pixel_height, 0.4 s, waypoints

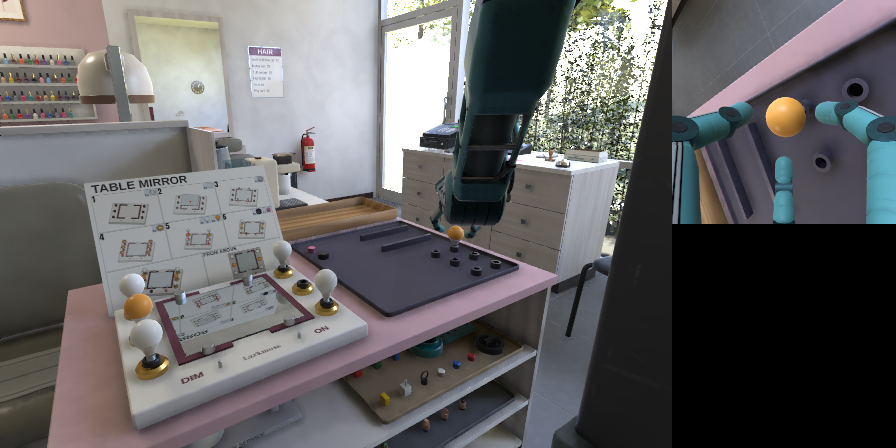R 332 337 1024, 18 82 54, -41 56 -71, 65, tips 0 -40 152, 36 21 152, -36 21 152. Base. Camera 427, -1 30 95, 100 2 0

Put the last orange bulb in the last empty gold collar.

R455230066500499500487t500507500i494497500m506497500 B500500500
